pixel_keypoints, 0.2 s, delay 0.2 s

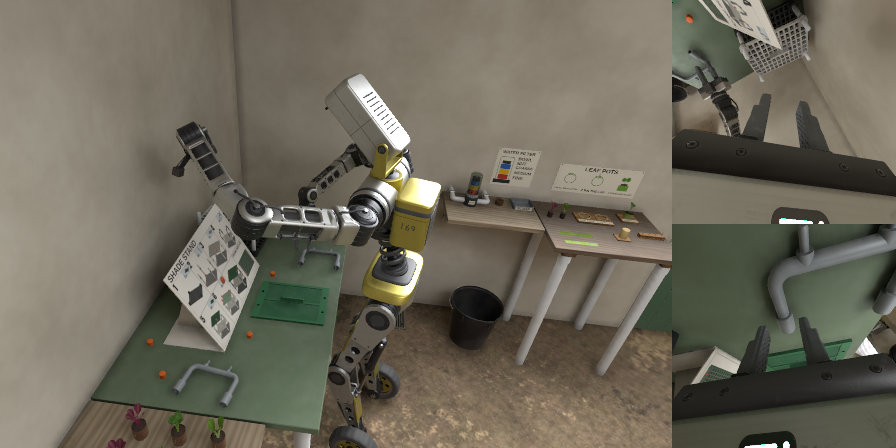R -131 93 1703, -11 99 10, 99 12 -6, 36. L -394 -169 1343, -7 29 95, -67 -72 17, 32. Base. Camera 1073, 6 -83 -55

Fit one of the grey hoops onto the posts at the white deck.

R469495507459539507473541507 L363391501367408501377426501 B500500500
